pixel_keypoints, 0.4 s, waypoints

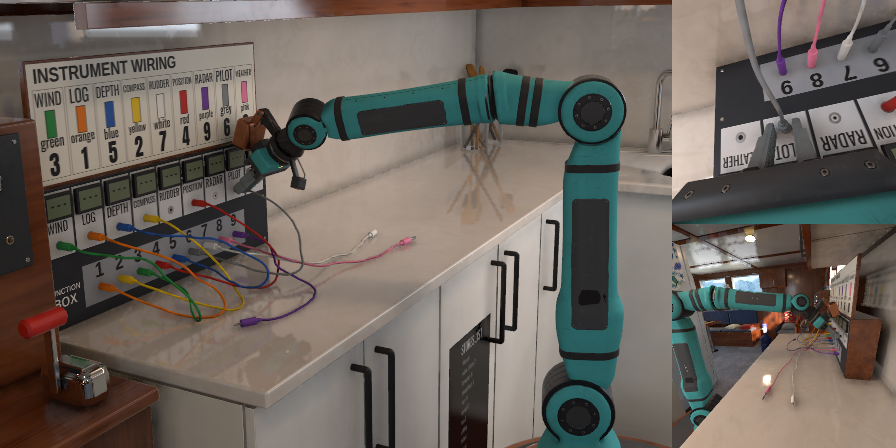R -199 -82 1864, -64 54 54, -51 22 -83, 23. Camera 541, -2 -97 -25

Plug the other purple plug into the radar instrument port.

R460376481430424480419429479
